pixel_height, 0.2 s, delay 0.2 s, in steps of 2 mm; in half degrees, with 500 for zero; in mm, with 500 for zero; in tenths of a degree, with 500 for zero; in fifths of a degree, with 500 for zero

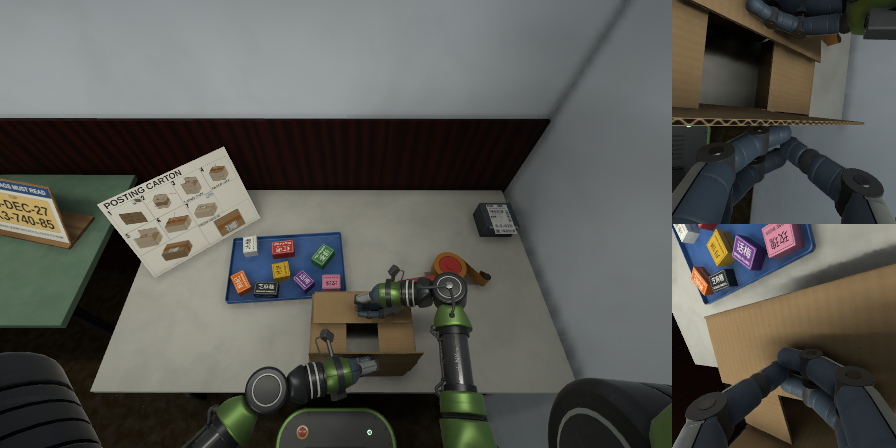R 66 803 293, -54 84 4, 83 54 -15, 0, tips 0 -5 144, 12 3 146, -12 3 145. L 70 748 146, 62 74 28, 76 -65 2, 0, tips 0 6 144, 12 -3 146, -12 -4 146. Base. Head 0 55. Camera 1019, 0 82 57, 100 0 0

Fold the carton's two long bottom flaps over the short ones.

R361279127500500500501t500501500i500500500m500502501 L367365136t500499500i500501499m500500499 B500500500 E500500
